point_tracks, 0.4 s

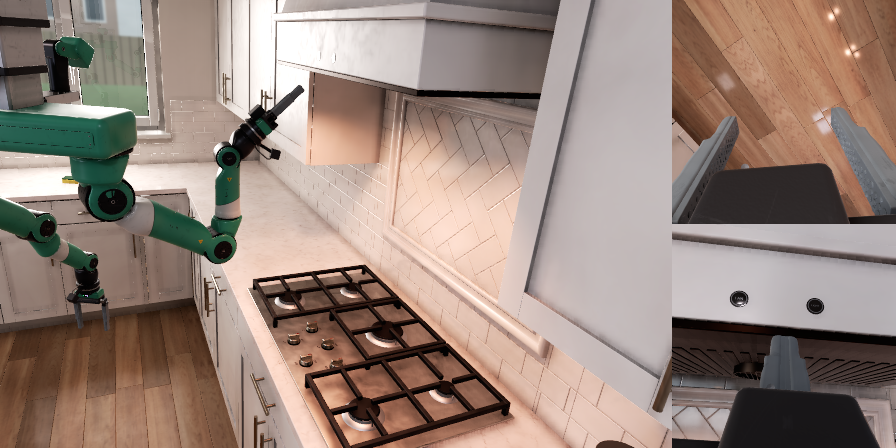R -94 -336 1214, 74 -68 2, 36 37 -86, 0. L -829 348 1653, -6 93 35, 100 8 -3, 80. Base. Camera 1842, 7 -93 -35
0: (262.5, 121.7, 1.212)
1: (296.5, 89.1, 1.223)
2: (298.9, 90.1, 1.206)
10: (88.6, 293.7, 1.610)
11: (107.1, 325.9, 1.651)
12: (78.5, 323.3, 1.654)
base: (0.000, 0.000, 0.000)

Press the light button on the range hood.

0: (262.3, 103.4, 1.189)
1: (294.4, 67.8, 1.200)
2: (297.0, 68.5, 1.183)
10: (88.7, 293.7, 1.610)
11: (107.1, 325.9, 1.651)
12: (78.4, 323.3, 1.654)
